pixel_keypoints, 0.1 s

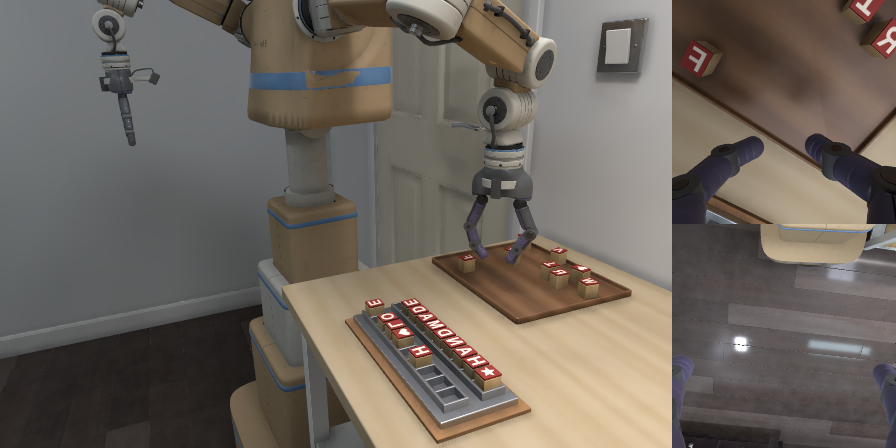R -480 -206 1104, 5 94 33, 42 28 -86, 126, tips 0 -74 146, 0 74 147. L 269 48 791, 4 95 32, 83 14 -54, 29, tips 0 24 146, 0 -22 147. Base. Camera 395, -5 -94 -33

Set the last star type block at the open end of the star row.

R285287500294362500296373500 L675428558684532550655521563t500500500i500500500 B500500500
